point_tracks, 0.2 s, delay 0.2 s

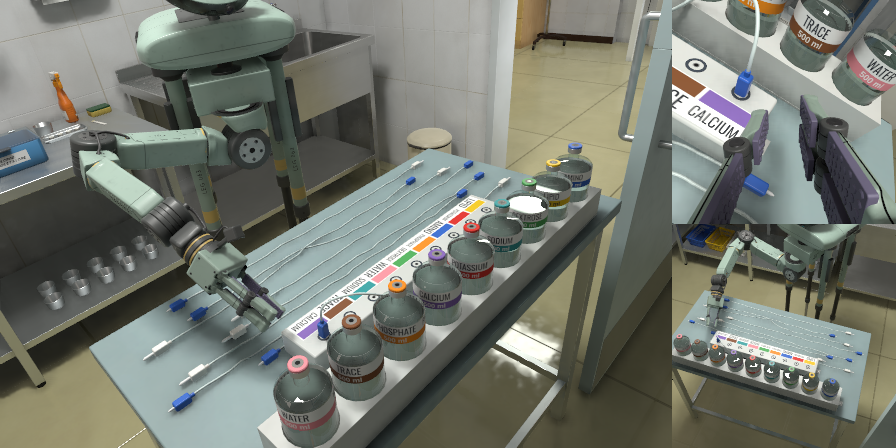R -113 147 828, 76 61 -21, -40 18 -90, 26. Base. Camera 666, -12 -84 -53
0: (217.3, 265.5, 0.853)
1: (274.9, 306.1, 0.848)
2: (260.6, 315.5, 0.807)
base: (0.000, 0.000, 0.000)

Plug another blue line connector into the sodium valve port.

0: (201.8, 270.1, 0.815)
1: (255.9, 318.4, 0.836)
2: (246.6, 327.9, 0.791)
